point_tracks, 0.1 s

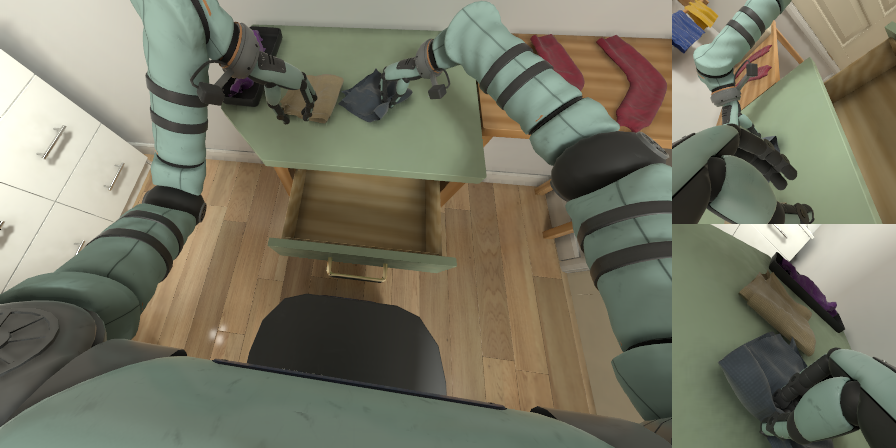R 129 -301 553, -3 29 96, -86 -49 13, 1, tips 13 31 106, 18 45 106, 3 44 106. L -77 -203 422, 4 33 94, -96 27 -6, 24, tips 13 -21 105, 18 -57 105, 4 -58 105. Base. Camera 1202, -4 -33 -94
0: (402.9, 50.9, 0.438)
1: (391.0, 102.6, 0.552)
2: (383.6, 99.1, 0.554)
3: (0.013, 0.031, 0.106)
4: (0.018, 0.045, 0.106)
5: (0.003, 0.044, 0.106)
10: (276.0, 46.6, 0.309)
11: (283.0, 118.0, 0.420)
12: (305.6, 112.3, 0.423)
13: (0.013, -0.021, 0.105)
14: (0.018, -0.057, 0.105)
15: (0.004, -0.058, 0.105)
base: (0.000, 0.000, 0.000)

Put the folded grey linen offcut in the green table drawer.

0: (400.7, 46.0, 0.432)
1: (389.0, 99.4, 0.545)
2: (381.7, 95.9, 0.548)
3: (0.014, 0.049, 0.099)
4: (0.017, 0.034, 0.102)
5: (0.004, 0.039, 0.104)
10: (276.0, 46.4, 0.309)
11: (283.0, 117.9, 0.421)
12: (305.5, 112.1, 0.423)
13: (0.013, -0.022, 0.104)
14: (0.018, -0.058, 0.105)
